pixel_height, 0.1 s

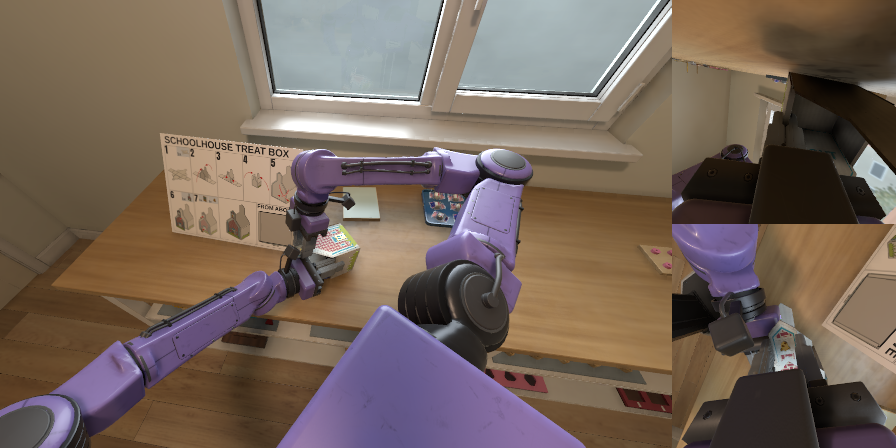R -80 487 353, -20 97 -12, -51 0 86, 30. L 4 555 346, 83 25 50, -52 0 86, 6. Base. Head -51 49. Camera 622, 0 75 66, 100 0 0

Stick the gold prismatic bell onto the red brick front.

R302244140500500500501 L337263066499500501494 B500500500
